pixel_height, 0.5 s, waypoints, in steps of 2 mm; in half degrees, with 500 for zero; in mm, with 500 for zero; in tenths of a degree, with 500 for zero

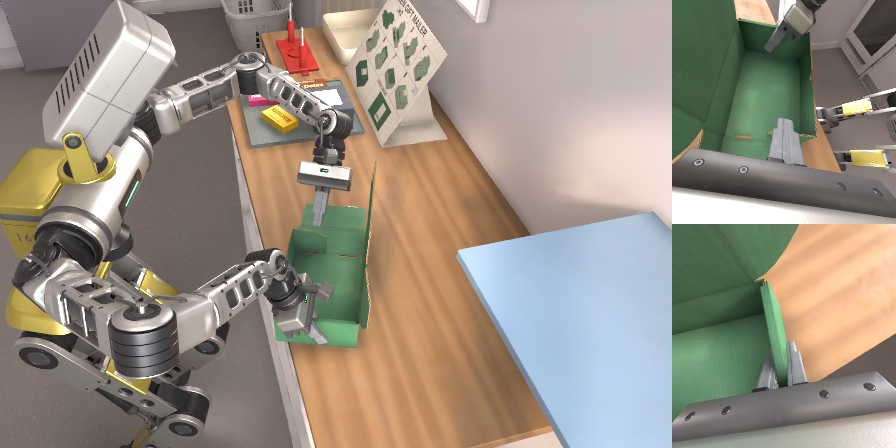R -12 985 698, 46 88 -4, -10 0 -100, 9. L -24 912 941, -15 71 -69, -98 0 22, 0. Base. Camera 1817, 1 70 71, 100 -2 0

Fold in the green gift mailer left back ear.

R320333416500500500491 L360200442490478501501 B500500500
